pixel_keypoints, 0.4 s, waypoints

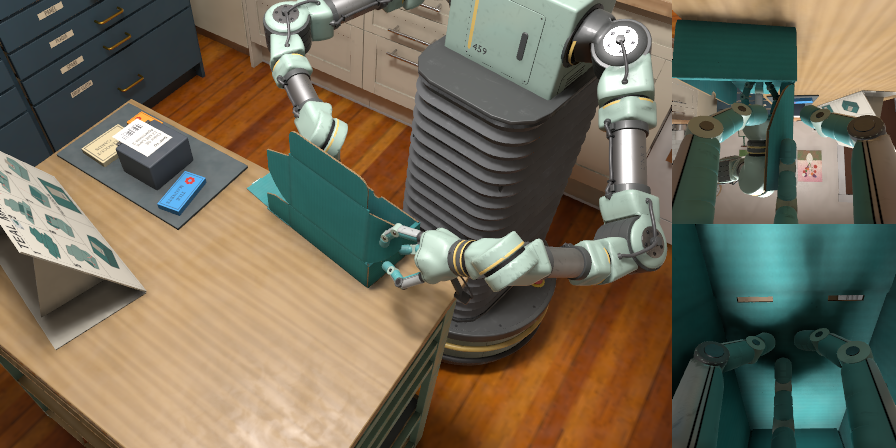R -18 -9 1325, 2 64 77, 97 -20 15, 22, tips 0 -19 146, 18 9 147, -16 8 147. L 104 51 1119, -63 -2 78, -32 92 -23, 35, tips 0 26 146, 23 -13 146, -23 -8 146. Base. Camera 1031, -1 -64 -77

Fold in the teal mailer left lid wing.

R489439508479499507501493508t500500500i503500503m501503501 L604503539548531529554484530t500500500i500500501m499494501 B500500500
